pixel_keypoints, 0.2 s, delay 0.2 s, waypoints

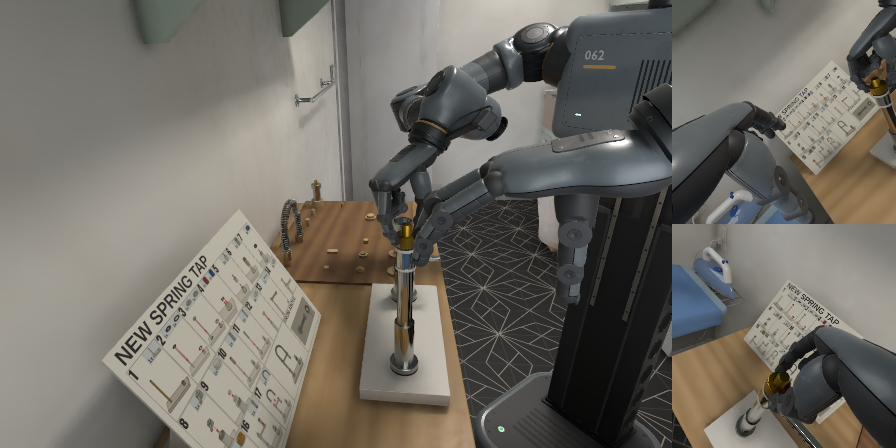R 104 13 613, 12 97 20, -96 17 -23, 13, tips 17 26 124, 25 66 125, 6 45 63, -14 43 57. L 138 32 345, -18 84 51, 90 35 -26, 96, tips 17 13 122, 29 -106 123, 6 -107 125, -18 -107 121. Base. Camera 570, -6 -90 -42

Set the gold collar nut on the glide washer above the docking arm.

R568394502575513493561512509t506525492i498475491m500500500r500499500 L723354499728594501593518500 B501500500
